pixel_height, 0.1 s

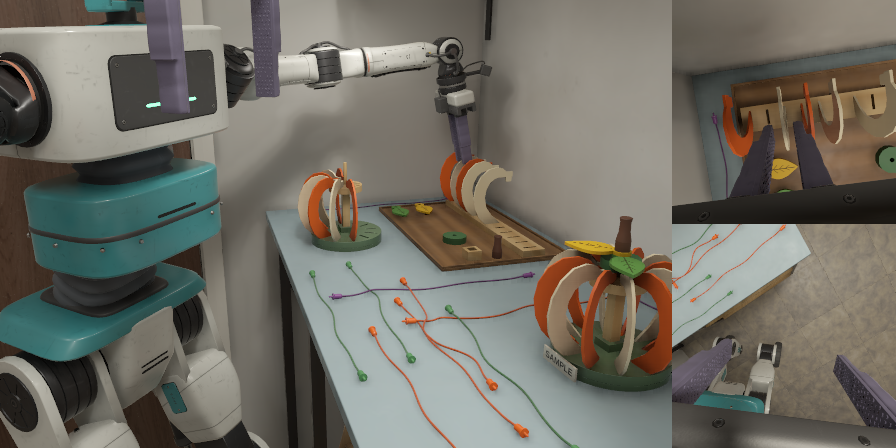R -105 55 591, 0 100 0, -48 0 -88, 128. L 308 308 1487, 20 98 4, 21 0 -98, 24. Base. Camera 459, -1 30 95, 100 2 0

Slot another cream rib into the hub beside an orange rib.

R224090404 L464164130500500500500 B500500500
